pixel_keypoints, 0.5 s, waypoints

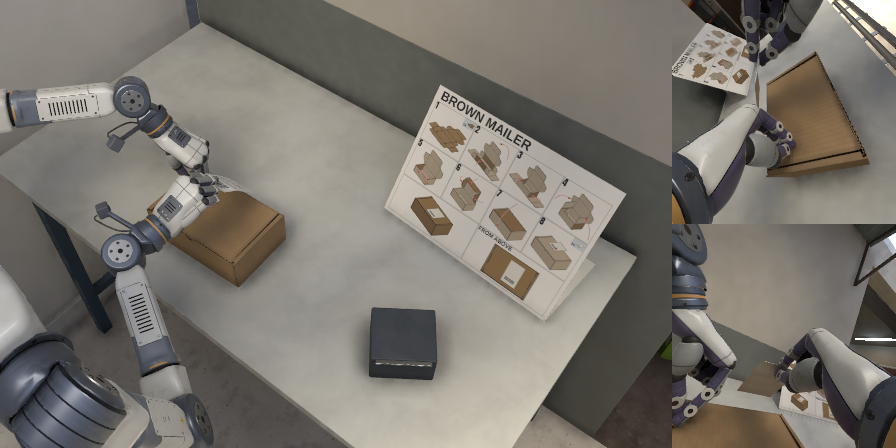R -237 -78 1364, 54 -26 80, 43 -72 -53, 0, tips 17 41 124, 19 51 126, 6 45 63, -10 43 56, -22 42 51. L -302 -86 1496, 1 61 79, -93 -29 24, 0, tips 15 -46 123, 24 -47 124, 6 -47 124, -10 -43 56, -22 -42 51. Base. Camera 1219, 0 -62 -79

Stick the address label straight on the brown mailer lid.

R332484519374468518379454516t504510497i501488496m500499500r500500500l501499500 L347382505352440504360444504t504475487i495511495m499511493r500500500l500500500
